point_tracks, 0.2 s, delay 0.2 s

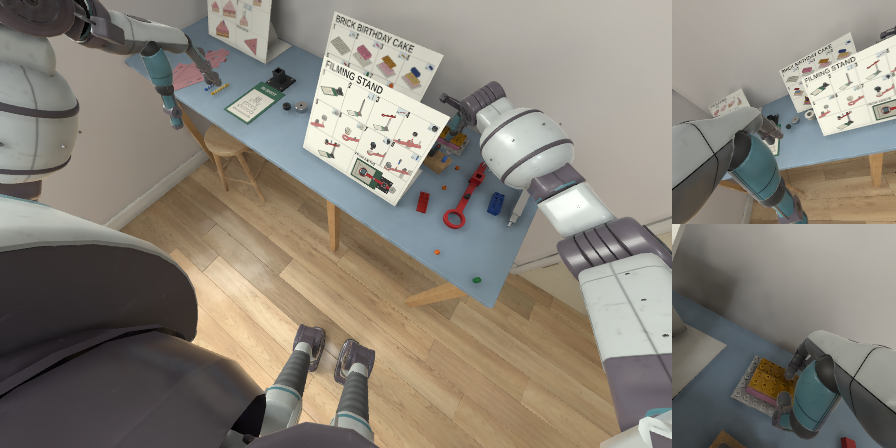R 434 -336 846, -6 36 93, 63 -71 31, 12, tips 24 36 133, 26 81 135, 8 55 90. L -306 -274 487, 0 41 91, -31 87 -39, 119, tips 21 14 152, 30 -130 154, 6 -130 154. Base. Camera 679, 0 -41 -91
0: (469.9, 107.3, 0.734)
1: (448.1, 136.4, 0.841)
2: (452.1, 131.5, 0.850)
3: (0.024, 0.036, 0.133)
4: (0.026, 0.081, 0.135)
5: (0.008, 0.055, 0.090)
10: (153.4, 31.4, 0.377)
11: (175.5, 119.0, 0.460)
12: (211.1, 77.4, 0.514)
13: (0.021, 0.014, 0.152)
14: (0.030, -0.130, 0.154)
15: (0.006, -0.130, 0.154)
base: (0.000, 0.000, 0.000)

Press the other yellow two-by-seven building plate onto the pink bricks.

0: (469.8, 107.4, 0.734)
1: (448.5, 135.9, 0.842)
2: (451.6, 132.0, 0.849)
3: (0.024, 0.040, 0.133)
4: (0.027, 0.075, 0.135)
5: (0.008, 0.054, 0.093)
10: (153.5, 31.4, 0.377)
11: (175.5, 119.0, 0.460)
12: (211.1, 77.5, 0.514)
